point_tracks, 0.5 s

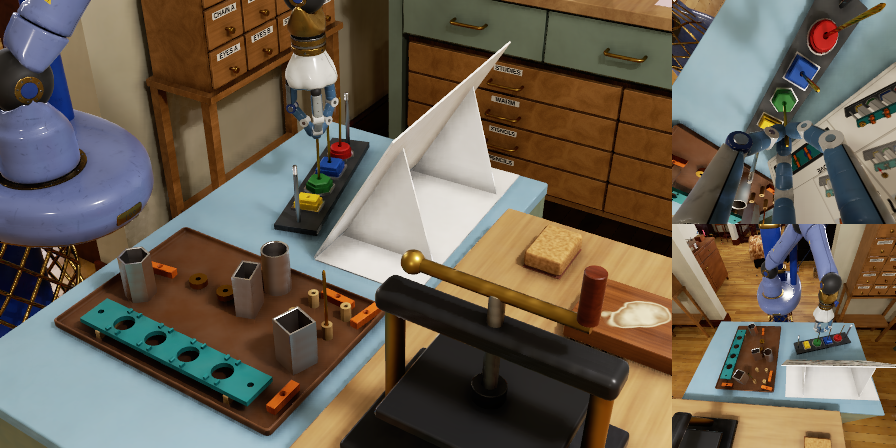R -37 -170 1536, 5 83 55, 95 13 -29, 0, tips 0 -6 146, 9 5 146, -7 4 146. Base. Camera 1660, -3 -83 -56
0: (309.4, 65.0, 1.470)
1: (308.8, 127.3, 1.539)
2: (319.5, 128.4, 1.533)
3: (0.000, -0.006, 0.146)
4: (0.009, 0.005, 0.146)
5: (-0.007, 0.004, 0.146)
base: (0.000, 0.000, 0.000)

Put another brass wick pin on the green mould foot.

0: (309.7, 71.8, 1.477)
1: (309.2, 133.5, 1.546)
2: (319.7, 134.6, 1.540)
3: (0.000, -0.002, 0.144)
4: (0.001, 0.003, 0.142)
5: (0.000, 0.001, 0.143)
